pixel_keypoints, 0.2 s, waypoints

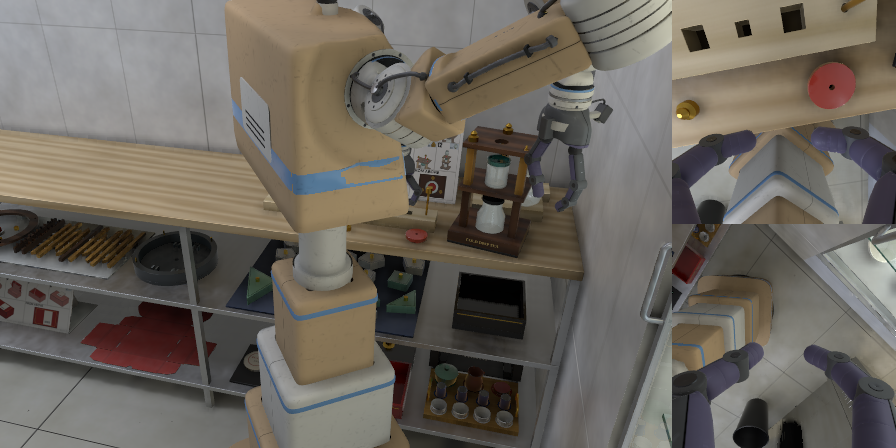R 335 -44 925, 0 87 50, 40 45 -79, 33, tips 0 -25 146, 0 24 147. L 159 -54 1585, 1 87 49, 92 19 -35, 40, tips 0 28 131, 0 -29 131. Base. Camera 838, 0 -87 -49

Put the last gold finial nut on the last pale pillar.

R724347502697444504722467500t500499500i500500500 L560407500569471500547465500t500500500i500500500 B443538588
